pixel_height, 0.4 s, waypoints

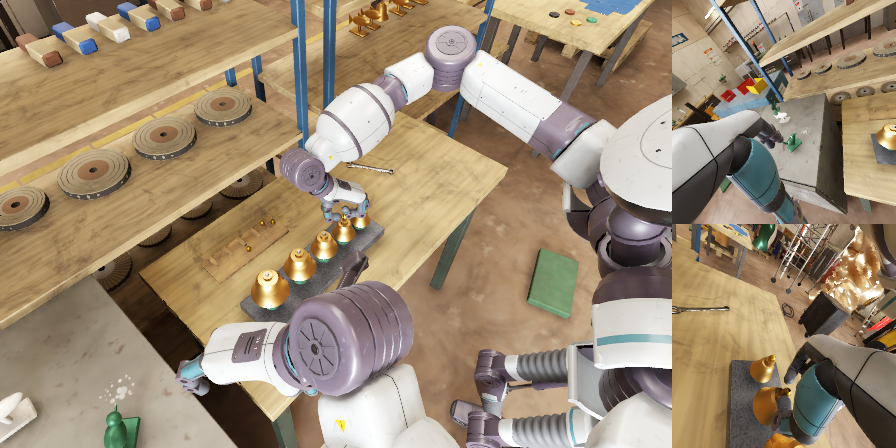R 48 863 731, 0 100 -2, 97 0 24, 11, tips 24 36 134, 26 80 135, 9 54 92. L -91 555 187, 0 100 1, 99 0 -10, 119, tips 21 14 152, 30 -130 154, 6 -130 154. Base. Camera 992, 2 77 64, 100 -3 0

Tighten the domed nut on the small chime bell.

R344217131502398502501t500500500i500500500m500500500 L257379436500500500500 B500500500
